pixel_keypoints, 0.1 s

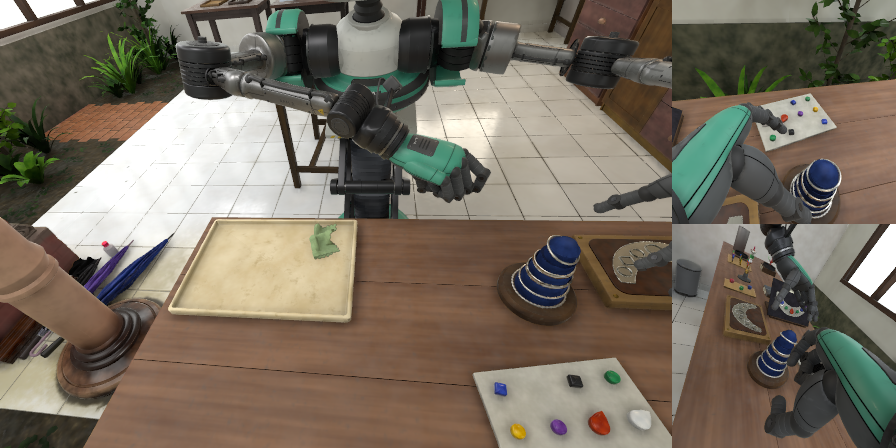R 199 -51 525, 46 63 63, 77 8 -64, 25, tips 17 19 106, 16 75 108, 7 43 74, -10 40 66, -22 39 60. L 399 18 423, -55 57 61, 1 -72 69, 96, tips 12 14 122, 21 -92 126, 4 -131 118, -15 -133 108, -36 -120 90. Base. Camera 515, -9 -71 -70

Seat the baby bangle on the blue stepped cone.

R597369500t500500500i500500500m500500500r500500500l500500500 L872434508747485482810579491t500499500i500500500r500500500l500500500 B500500500
